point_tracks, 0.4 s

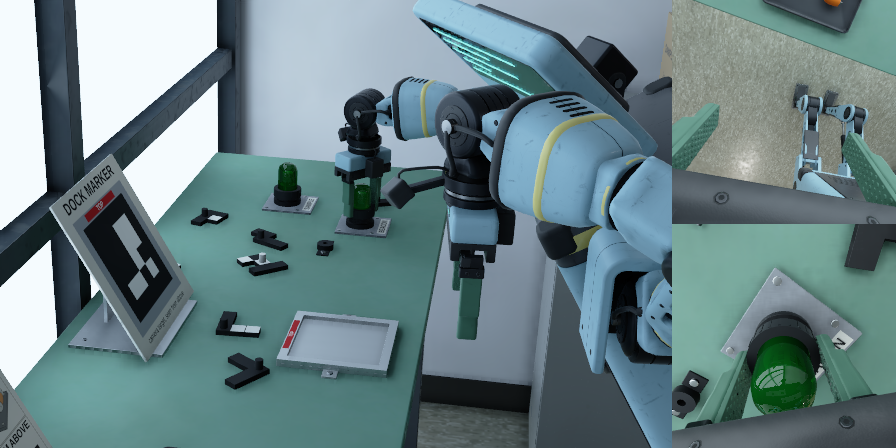R 51 -34 2259, -4 93 37, 77 -21 60, 57. L 141 87 1221, -3 93 37, 6 -37 93, 110. Base. Camera 849, 3 -93 -37
0: (362.7, 150.3, 2.215)
1: (345.7, 210.3, 2.236)
2: (374.1, 202.6, 2.282)
10: (472.1, 199.8, 1.176)
11: (460.6, 277.2, 1.281)
12: (466.3, 328.9, 1.160)
base: (0.000, 0.000, 0.000)

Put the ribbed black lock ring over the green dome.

0: (362.5, 150.6, 2.216)
1: (344.4, 207.9, 2.251)
2: (375.2, 205.3, 2.271)
10: (472.1, 199.7, 1.176)
11: (460.6, 277.2, 1.281)
12: (466.3, 328.8, 1.160)
